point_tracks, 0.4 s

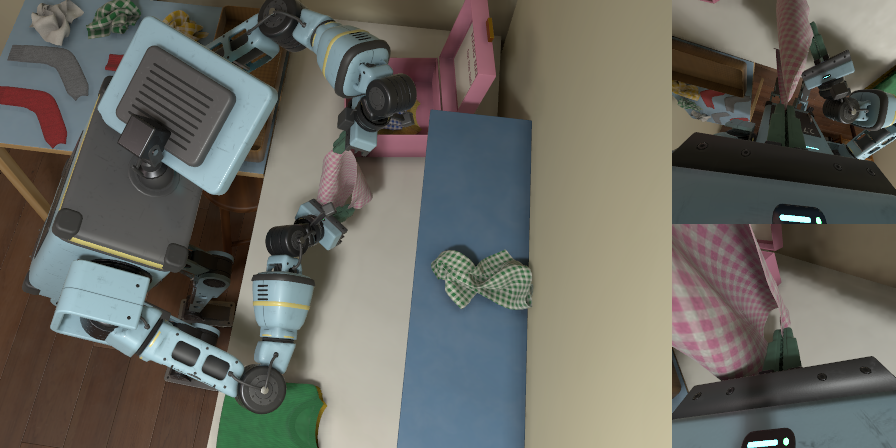R 27 -31 1650, 63 -32 71, 69 65 -32, 2. L 8 -161 1464, -45 36 82, -6 90 -43, 2. Base. Camera 2399, -1 -44 -90
0: (313.1, 226.7, 1.565)
1: (343.2, 206.9, 1.654)
2: (349.7, 212.8, 1.647)
10: (366.8, 117.2, 1.366)
11: (338.4, 149.7, 1.459)
12: (339.0, 140.8, 1.469)
base: (0.000, 0.000, 0.000)

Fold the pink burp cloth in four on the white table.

0: (316.7, 230.2, 1.533)
1: (342.6, 212.0, 1.631)
2: (349.2, 217.0, 1.625)
10: (362.9, 115.2, 1.355)
11: (339.1, 146.7, 1.455)
12: (341.3, 138.7, 1.464)
